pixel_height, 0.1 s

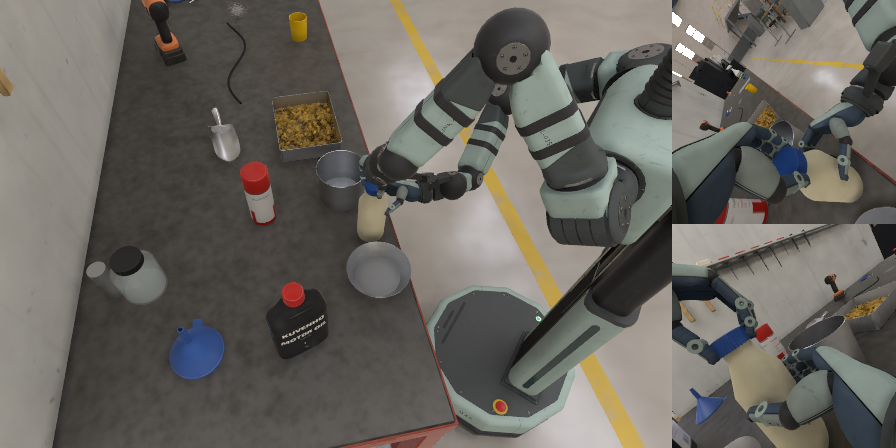R 89 814 648, -69 9 -72, -72 -2 70, 57, tips 22 3 105, 23 73 105, 4 73 105, -10 72 102. L 83 735 637, -1 100 1, 15 1 -99, 32, tips 17 -17 104, 19 -62 106, 0 -62 105, -10 -53 101. Camera 910, -1 81 59, 100 1 0

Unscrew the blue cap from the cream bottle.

R374206089500501498485t498560474i494463490m500480495r500490499 L376185175500486499482t510447464i499535483m503519493r499495501
